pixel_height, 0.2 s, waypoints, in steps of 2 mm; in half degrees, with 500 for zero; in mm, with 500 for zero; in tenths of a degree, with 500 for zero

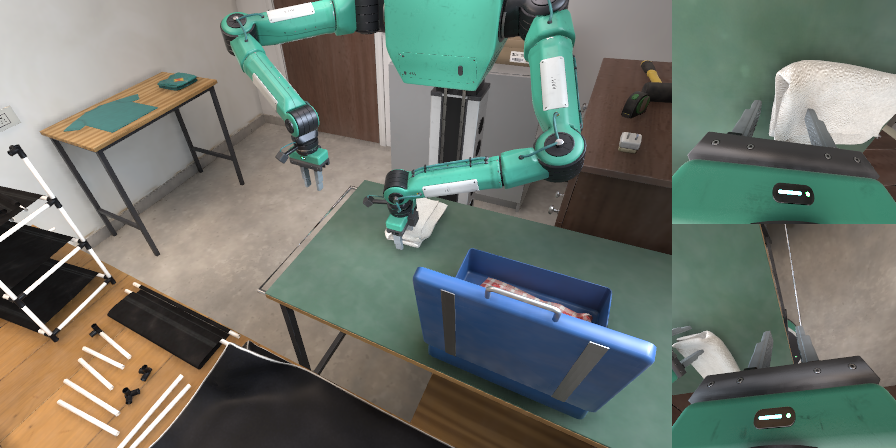R -148 698 1005, 0 100 0, -83 0 55, 35. L 109 836 890, 10 98 15, 49 -18 85, 65. Base. Camera 1610, -7 65 76, 99 11 0

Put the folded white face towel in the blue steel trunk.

L404236385 B500500500
